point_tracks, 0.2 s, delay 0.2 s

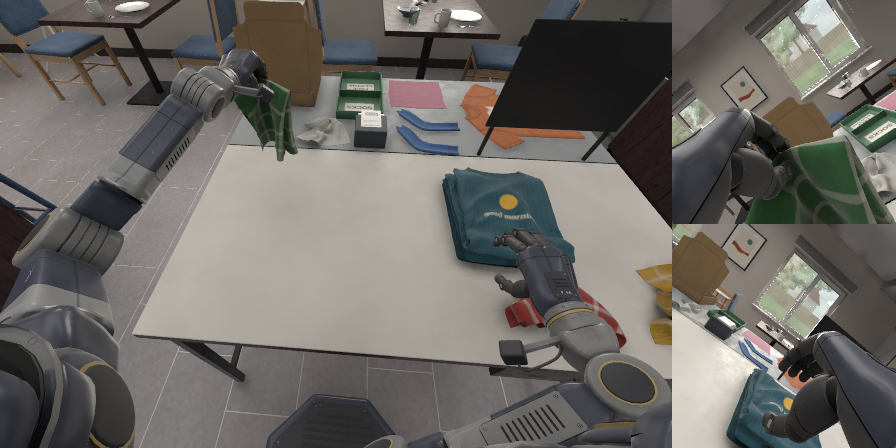R 305 69 517, -1 -4 100, -1 -100 -4, 52, tips 15 13 124, 21 80 125, 4 81 125, -13 81 122, -28 83 110. L -182 -336 680, 11 -3 99, -13 99 4, 0, tips 16 -46 121, 21 -60 125, 4 -59 124, -13 -55 122, -27 -57 109. Base. Head 5 52. Camera 1473, 0 -61 -79
0: (550.7, 274.7, 0.397)
1: (499.9, 279.5, 0.518)
2: (500.5, 240.7, 0.515)
3: (0.015, 0.013, 0.124)
4: (0.021, 0.080, 0.125)
5: (0.004, 0.081, 0.125)
6: (-0.013, 0.081, 0.122)
7: (-0.028, 0.083, 0.110)
10: (237.5, 56.9, 0.561)
11: (259.7, 88.7, 0.680)
12: (260.6, 80.4, 0.679)
13: (0.016, -0.046, 0.121)
14: (0.021, -0.060, 0.125)
15: (0.004, -0.059, 0.124)
16: (-0.013, -0.055, 0.122)
17: (-0.027, -0.057, 0.109)
base: (0.000, 0.000, 0.000)
head: (0.087, 0.907)

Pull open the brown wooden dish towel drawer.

0: (550.7, 274.6, 0.397)
1: (499.8, 279.5, 0.518)
2: (500.4, 240.7, 0.516)
6: (-0.013, 0.082, 0.122)
7: (-0.028, 0.083, 0.109)
10: (237.5, 56.9, 0.561)
11: (259.7, 88.7, 0.681)
12: (260.7, 80.4, 0.680)
13: (0.018, -0.057, 0.116)
14: (0.020, -0.050, 0.122)
15: (0.004, -0.055, 0.122)
base: (-0.052, -0.064, 0.000)
